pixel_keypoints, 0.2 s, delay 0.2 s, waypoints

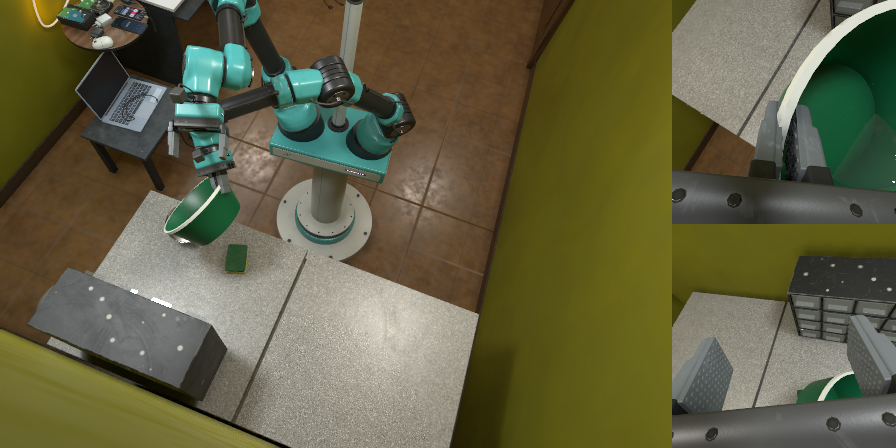R -301 -156 979, -3 100 -4, -100 -3 -5, 94. L -317 -95 1247, 26 96 9, -93 23 30, 7. Camera 1408, 8 -45 -89

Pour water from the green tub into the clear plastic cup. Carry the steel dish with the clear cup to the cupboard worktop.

R365311500389394500336391500 L374384500383449498388446500
